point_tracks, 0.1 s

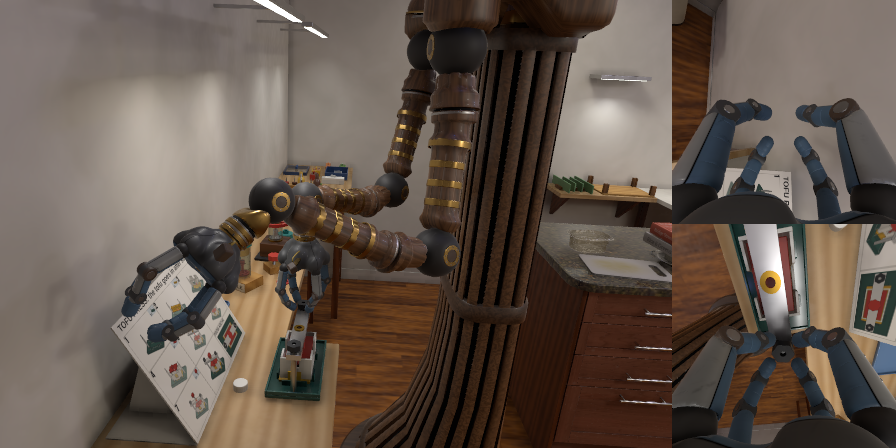R -87 204 1273, -5 94 33, -55 -30 78, 40, tips 0 -30 179, 30 0 179, 0 30 179, -30 -1 179. L -300 148 760, -66 67 -33, -20 -59 -79, 54, tips 0 37 178, 37 0 179, 0 -37 179, -37 0 178. Base. Camera 1659, 4 -94 -33
0: (303.1, 258.6, 1.233)
1: (307.9, 305.2, 1.249)
2: (296.5, 295.5, 1.296)
3: (0.000, -0.030, 0.179)
4: (0.030, 0.000, 0.179)
5: (0.000, 0.030, 0.179)
6: (-0.030, -0.001, 0.179)
10: (202.1, 263.6, 0.800)
11: (132.5, 306.4, 0.731)
12: (156.3, 326.6, 0.789)
13: (0.000, 0.037, 0.178)
14: (0.037, 0.000, 0.179)
15: (0.000, -0.037, 0.179)
16: (-0.037, 0.000, 0.178)
base: (0.000, 0.000, 0.000)

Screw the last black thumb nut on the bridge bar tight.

0: (303.4, 258.4, 1.233)
1: (311.9, 303.6, 1.258)
2: (292.9, 296.8, 1.288)
5: (0.000, 0.031, 0.179)
10: (202.2, 263.6, 0.800)
11: (132.6, 306.4, 0.731)
12: (156.4, 326.6, 0.789)
13: (0.000, 0.036, 0.179)
14: (0.036, -0.001, 0.179)
15: (0.000, -0.036, 0.179)
16: (-0.036, 0.000, 0.178)
